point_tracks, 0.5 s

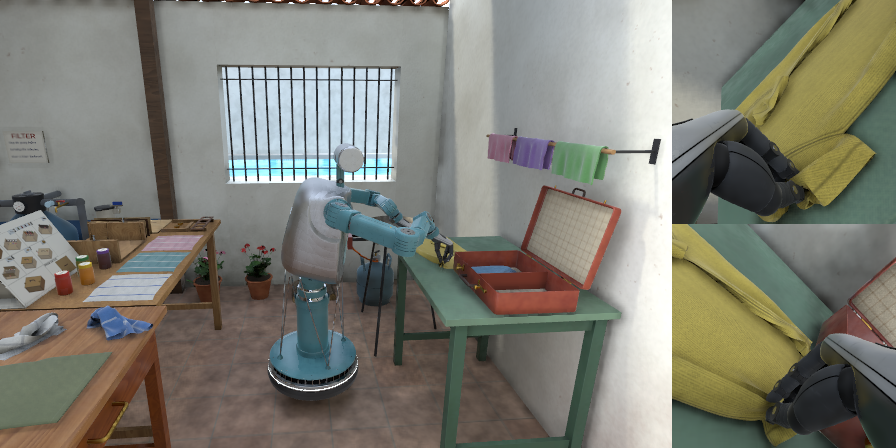R 487 163 1805, 3 96 27, 100 -5 8, 0, tips 13 38 125, 21 51 126, 4 51 125. L 380 100 2081, 2 96 27, -100 4 -7, 0, tips 14 -35 125, 21 -48 125, 4 -48 125. Base. Camera 682, 0 -96 -27
0: (443.1, 233.7, 1.772)
1: (439.7, 258.9, 1.804)
2: (444.0, 258.6, 1.805)
3: (0.013, 0.038, 0.125)
4: (0.021, 0.051, 0.126)
5: (0.004, 0.051, 0.125)
10: (407.9, 220.0, 2.049)
11: (405.3, 242.1, 2.081)
12: (409.0, 241.9, 2.082)
13: (0.014, -0.035, 0.125)
14: (0.021, -0.048, 0.125)
15: (0.004, -0.048, 0.125)
base: (0.000, 0.000, 0.000)

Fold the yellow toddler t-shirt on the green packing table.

0: (443.2, 233.7, 1.772)
1: (439.7, 258.9, 1.804)
2: (444.0, 258.6, 1.805)
3: (0.018, 0.069, 0.111)
4: (0.019, 0.033, 0.117)
5: (0.005, 0.043, 0.120)
10: (411.7, 216.9, 2.045)
11: (408.5, 239.0, 2.077)
12: (412.3, 239.0, 2.079)
13: (0.019, -0.065, 0.112)
14: (0.019, -0.030, 0.116)
15: (0.005, -0.039, 0.120)
